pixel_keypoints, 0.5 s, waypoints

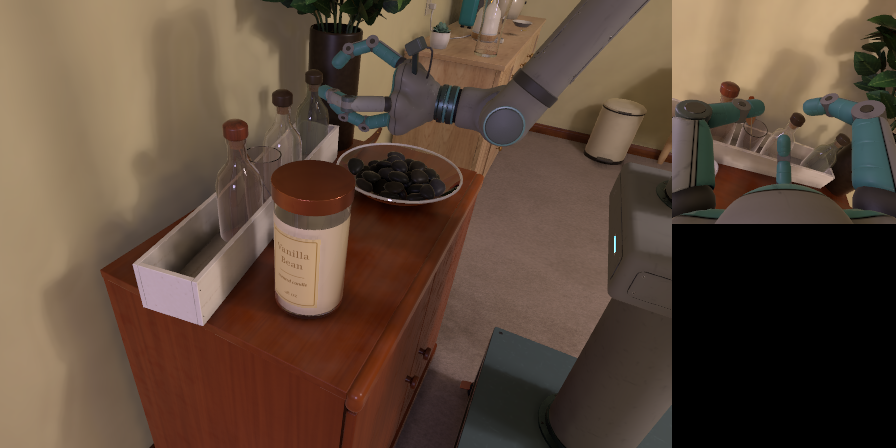R -6 -235 759, -94 -23 26, 34 -48 81, 60, tips 0 -40 170, 34 19 170, -34 20 170. Camera 522, 6 -82 -56

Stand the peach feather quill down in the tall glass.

done
